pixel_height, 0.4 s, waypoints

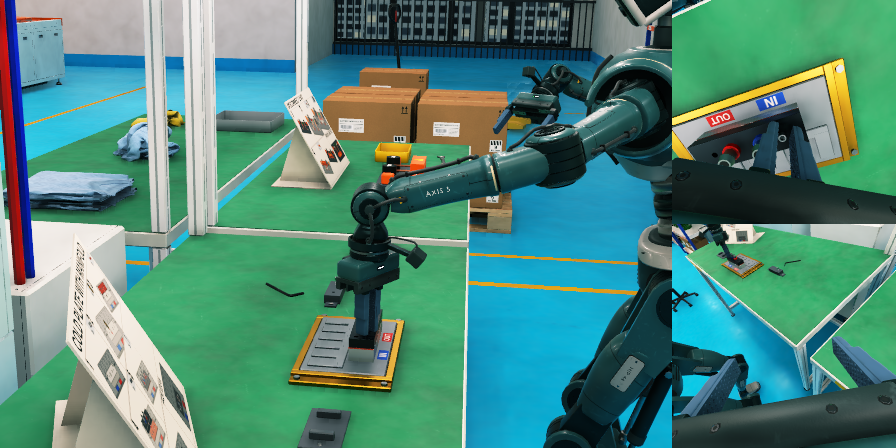R 459 356 2249, -56 57 -60, -73 0 69, 110. L 60 555 1421, 0 100 0, -65 0 -76, 15. Base. Camera 626, 0 26 97, 100 -2 0

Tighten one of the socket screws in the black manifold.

L363325072500592500485 B500500500
